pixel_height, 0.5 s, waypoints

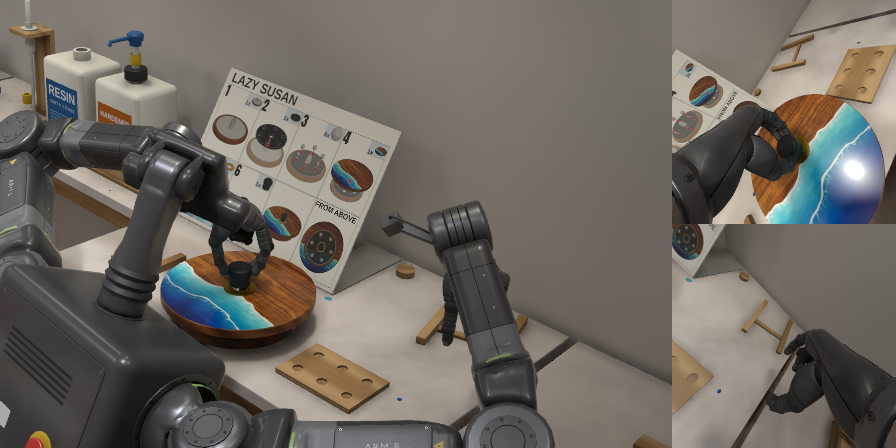R 232 762 1230, 0 100 1, 47 0 88, 47, tips 15 4 123, 15 89 124, 6 43 74, -10 40 66, -22 39 60. L -97 797 1415, 0 100 0, -96 0 -28, 32, tips 15 -25 124, 24 -72 125, 6 -72 125, -10 -40 58, -21 -40 53. Camera 890, 3 45 89, 100 -7 0

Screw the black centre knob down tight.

R459322128500500500499t499500500i500500500m500500500r500500500l500500500 L239266092500617499485t502488497i499505499m500506499r499498498l500499499
